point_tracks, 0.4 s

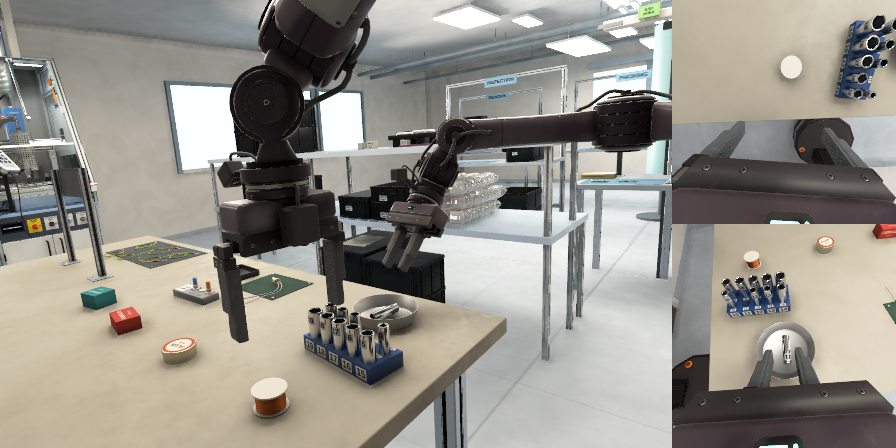R 116 73 787, -44 87 -23, -62 -10 78, 30. L -48 90 437, 8 98 19, 78 -18 60, 110. Camera 1133, -8 -98 -19
0: (420.2, 207.5, 0.815)
1: (405.4, 263.8, 0.767)
2: (386.1, 259.1, 0.806)
10: (277.7, 196.0, 0.415)
11: (337.4, 290.8, 0.477)
12: (233.3, 328.6, 0.398)

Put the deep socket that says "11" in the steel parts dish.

0: (420.4, 196.6, 0.813)
1: (406.0, 252.4, 0.765)
2: (386.4, 248.3, 0.804)
10: (277.6, 196.4, 0.415)
11: (337.1, 291.2, 0.477)
12: (233.0, 329.0, 0.398)
